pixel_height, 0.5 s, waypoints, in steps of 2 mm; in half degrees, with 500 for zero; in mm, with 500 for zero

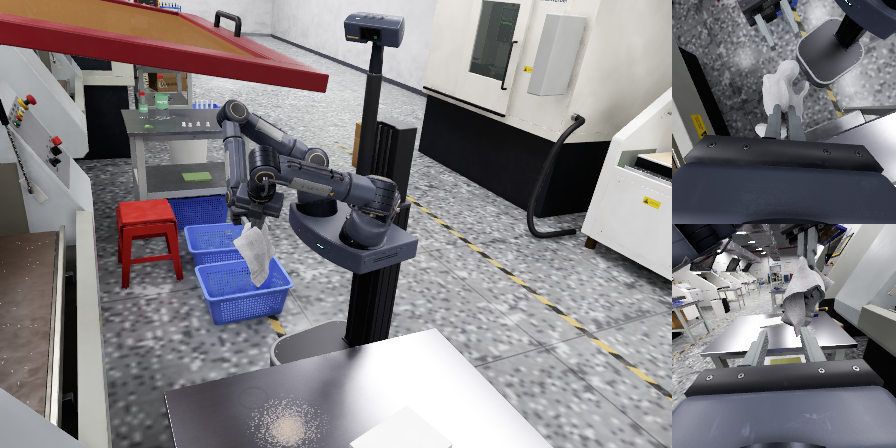R -168 667 1341, 44 0 -90, -90 0 -44, 46. L -153 575 1178, -11 88 46, 99 16 -6, 7. Camera 1686, 4 43 90, 100 -9 0

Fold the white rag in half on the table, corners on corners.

R258227509 L256223555500501500498
